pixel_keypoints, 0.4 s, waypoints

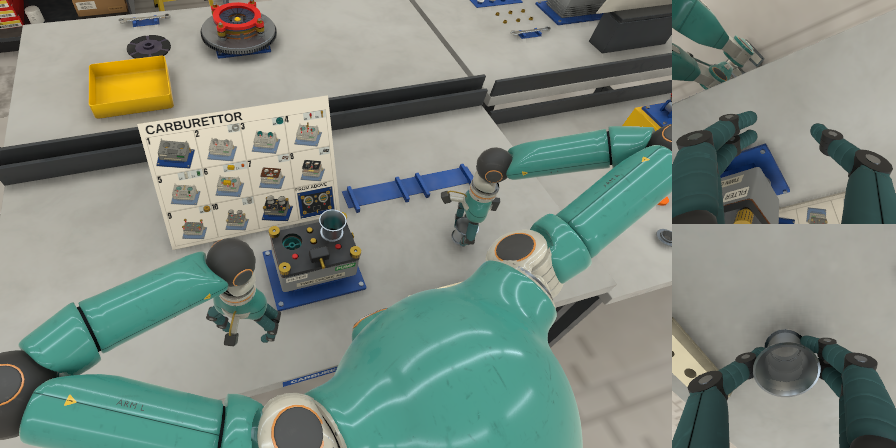R 312 21 1120, -5 60 80, 12 -79 60, 36, tips 0 -26 145, 12 26 147, -12 27 147. L -170 198 865, -6 61 79, -99 -13 2, 59, tips 0 38 145, 12 -37 146, -12 -38 146. Base. Camera 932, 6 -60 -80

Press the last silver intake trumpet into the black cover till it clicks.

R634434428620496438619476431t500515495i500487496m500486496 L403610499388650500432660499t500500500i500500500m500500500 B500500500
